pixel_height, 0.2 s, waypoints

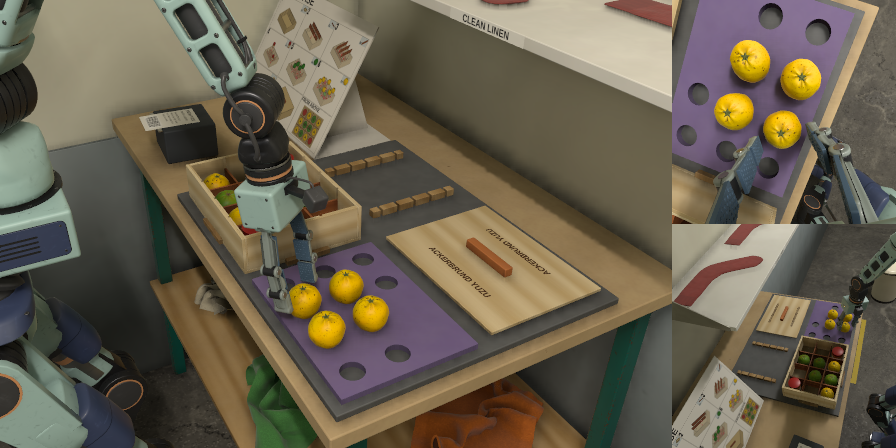R -60 632 828, 15 99 -1, -44 5 -90, 63. Base. Camera 700, 0 54 84, 100 0 0

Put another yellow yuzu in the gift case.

R294286064500499500481 B500500500
